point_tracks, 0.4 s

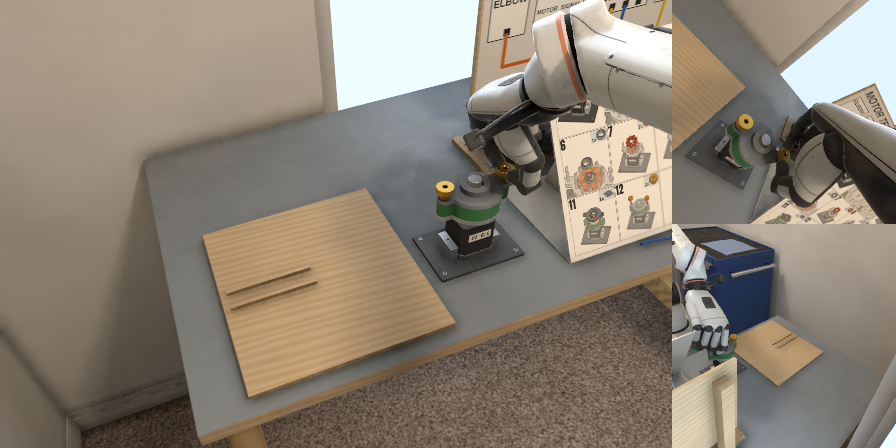R 247 -70 814, 31 64 70, -32 -63 71, 7, tips 24 46 154, 25 86 156, 9 62 92, -14 59 82, -30 59 75. Camera 635, -7 -74 -67
0: (499.2, 107.9, 0.729)
1: (512.9, 179.1, 0.804)
2: (502.8, 168.4, 0.823)
3: (0.024, 0.046, 0.154)
4: (0.025, 0.086, 0.156)
5: (0.009, 0.062, 0.092)
6: (-0.014, 0.059, 0.082)
7: (-0.030, 0.059, 0.075)

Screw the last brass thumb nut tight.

0: (495.9, 103.1, 0.736)
1: (509.5, 178.4, 0.803)
2: (507.5, 169.4, 0.818)
3: (0.025, 0.047, 0.153)
4: (0.025, 0.084, 0.155)
5: (0.009, 0.064, 0.089)
6: (-0.015, 0.061, 0.079)
7: (-0.030, 0.059, 0.073)
